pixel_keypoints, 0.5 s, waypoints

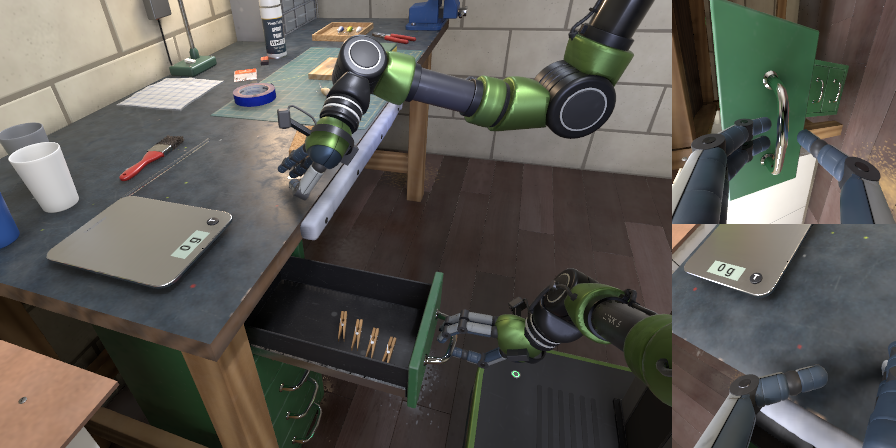R -76 -33 691, -54 76 35, -15 -50 85, 60, tips 0 27 116, 12 103 128, -12 104 128. L 208 213 788, -82 20 54, 46 80 39, 28, tips 0 23 145, 12 -22 147, -12 -22 146. Camera 691, -7 -81 -59

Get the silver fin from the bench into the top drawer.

R490381486451493486448461483t500500500i500499501m500497502 L700671483631682478627670491t500484495i500515497m500515497
